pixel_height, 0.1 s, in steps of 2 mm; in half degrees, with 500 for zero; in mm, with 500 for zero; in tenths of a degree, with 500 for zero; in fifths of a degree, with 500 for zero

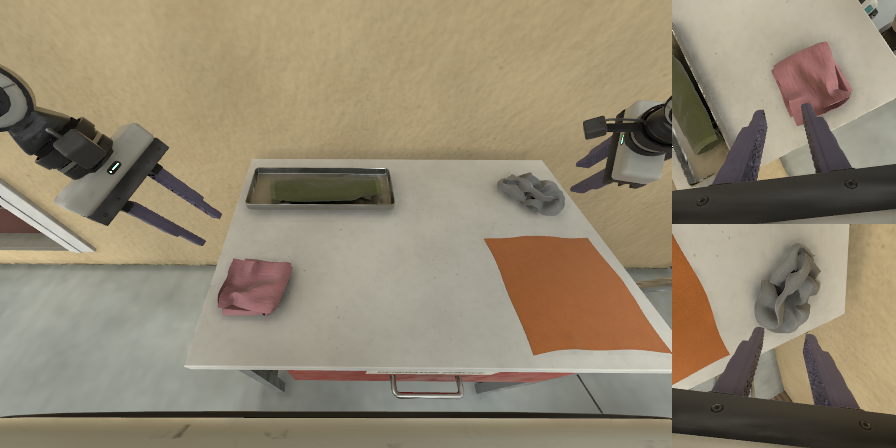R 530 372 423, 28 85 44, 30 -51 81, 47. L -227 350 271, 42 90 8, -36 25 -90, 42. Base. Head 0 52. Camera 1328, 0 79 62, 100 0 0

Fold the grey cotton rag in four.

R582176475500500500500 L209220493495485492505 E500501
